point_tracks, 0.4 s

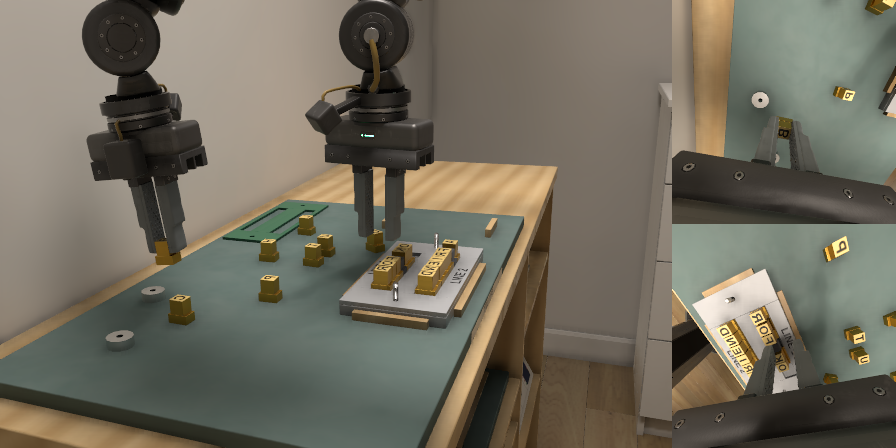R 49 3 773, 3 96 28, -86 -12 50, 23. L -180 17 731, 15 95 26, 92 -4 -39, 15. Base. Camera 307, -3 -96 -28
0: (377.5, 118.8, 0.740)
1: (395.6, 228.3, 0.763)
2: (361.6, 223.5, 0.784)
10: (140.4, 127.0, 0.700)
11: (178.9, 238.5, 0.725)
12: (151.7, 239.4, 0.738)
base: (0.000, 0.000, 0.000)

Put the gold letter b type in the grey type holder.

0: (375.8, 115.7, 0.851)
1: (387.7, 212.8, 0.867)
2: (365.6, 206.4, 0.900)
10: (140.6, 127.2, 0.701)
11: (173.1, 238.7, 0.728)
12: (157.5, 239.3, 0.736)
